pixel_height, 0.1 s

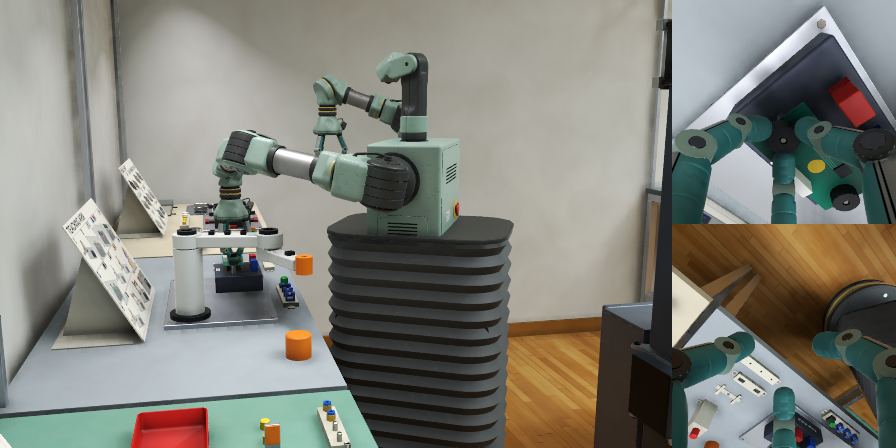R -28 224 2334, 0 100 -1, 43 -1 -90, 49, tips 0 -33 147, 28 16 146, -28 16 147. L -294 435 1960, 0 100 0, 100 0 2, 21, tips 0 18 147, 16 -9 147, -17 -10 147. Base. Camera 522, 0 18 98, 100 1 0

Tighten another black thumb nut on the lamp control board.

R327161298500500500499t500501500i500500500m501499500 L231249088500480500505t500503499i503499499m499499500 B500500500
